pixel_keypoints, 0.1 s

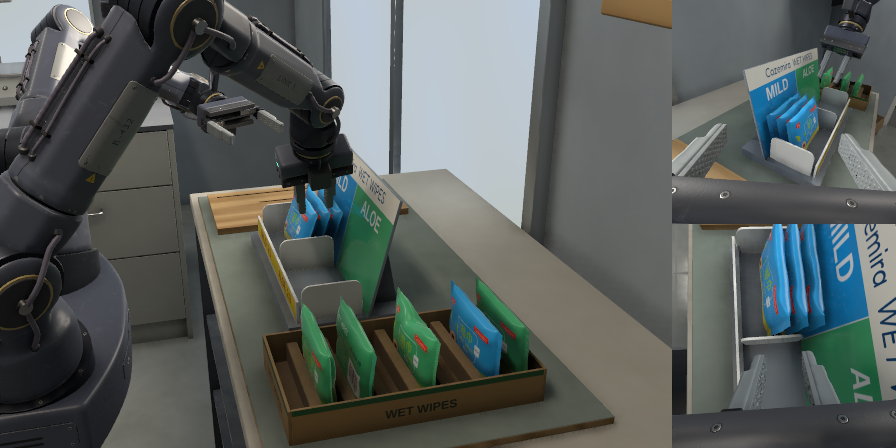R -34 -36 1234, -1 63 77, 96 -21 18, 34. L -162 -182 1516, 67 45 -60, -74 27 -62, 110. Base. Camera 611, -2 -92 -38

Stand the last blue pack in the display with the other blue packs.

R489407452467489457504479459 L383329500 B500500500
